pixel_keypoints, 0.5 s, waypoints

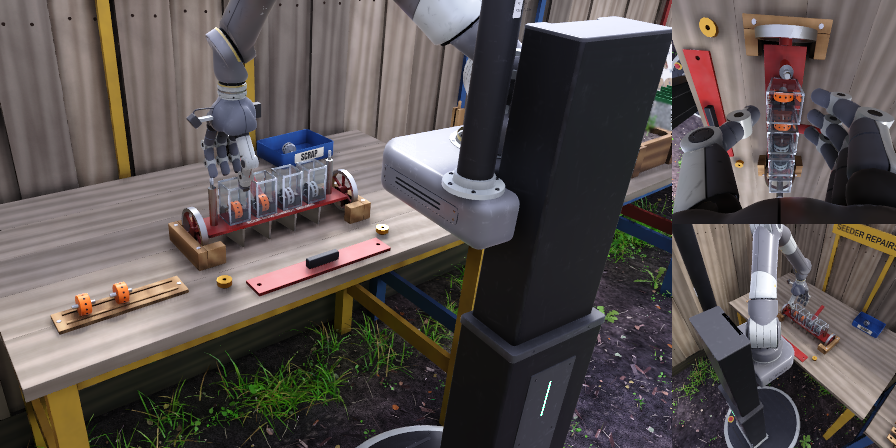R -224 -113 1347, -5 87 49, -59 -42 69, 65, tips 0 -45 176, 30 44 178, 0 43 178, -30 43 178. Base. Camera 719, 4 -88 -47

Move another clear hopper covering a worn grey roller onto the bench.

R452324555462409551441389553t500499500i500500500m500500500r500500500 B500500500
